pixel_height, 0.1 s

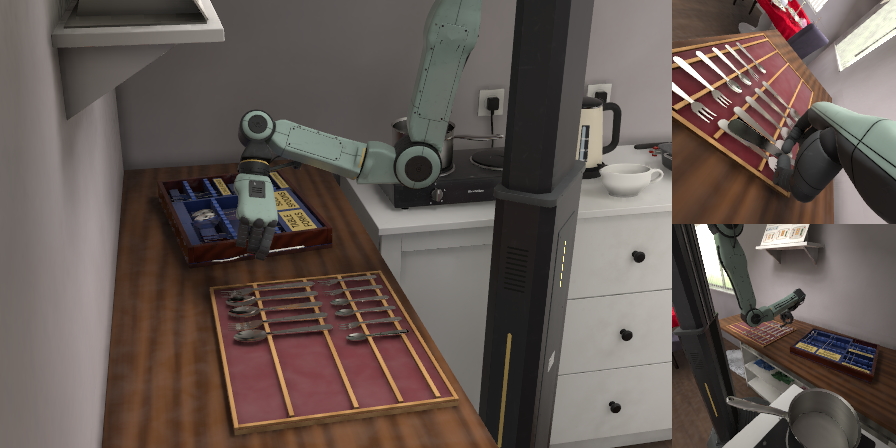R -164 726 1552, -18 98 0, 20 4 -98, 0, tips 22 44 129, 25 66 130, 8 54 76, -13 51 68. Base. Camera 813, 0 39 92, 100 0 0

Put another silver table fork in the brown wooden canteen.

R250244088501500500500t501505498i500497499m500500500r500499500 B500500500
